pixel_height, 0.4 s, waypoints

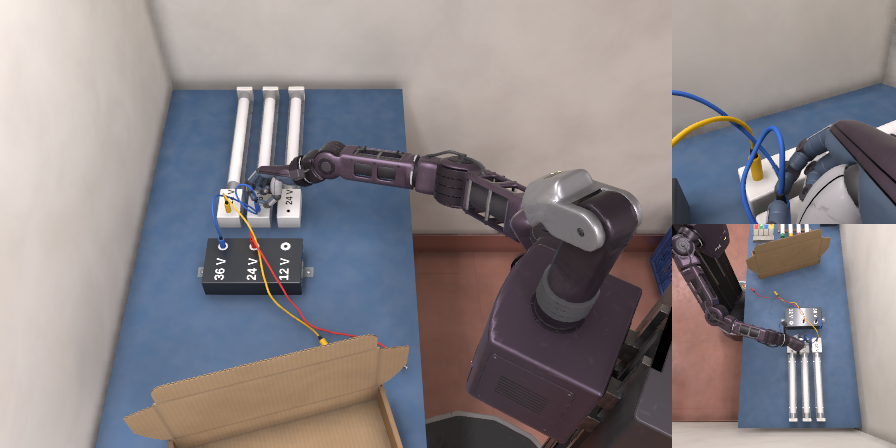R -189 1140 876, -52 71 -47, -70 -4 71, 1, tips 15 28 90, 17 45 92, 5 36 59, -8 33 52, -17 33 47. Base. Camera 1211, -1 81 58, 100 1 0

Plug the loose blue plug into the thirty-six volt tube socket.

R255206056500500500499t500507496i499494496m500500495r500500497l500500497
